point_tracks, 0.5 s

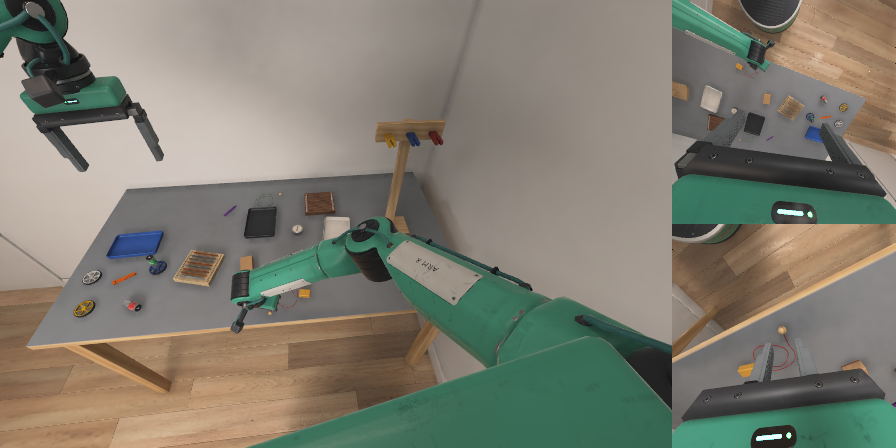R -217 262 880, 5 48 88, -98 -14 14, 32. L -374 -115 475, 0 68 73, -97 19 -18, 110. Camera 1676, 0 -68 -73
0: (255.7, 295.5, 0.775)
1: (274.7, 306.4, 0.876)
2: (259.5, 303.4, 0.883)
10: (69.6, 83.8, 0.387)
11: (76.0, 162.4, 0.464)
12: (159.2, 151.3, 0.487)

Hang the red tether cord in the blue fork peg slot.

0: (258.6, 301.5, 0.802)
1: (276.7, 311.3, 0.904)
2: (261.8, 308.4, 0.911)
10: (69.7, 83.8, 0.387)
11: (76.1, 162.4, 0.464)
12: (159.2, 151.3, 0.487)
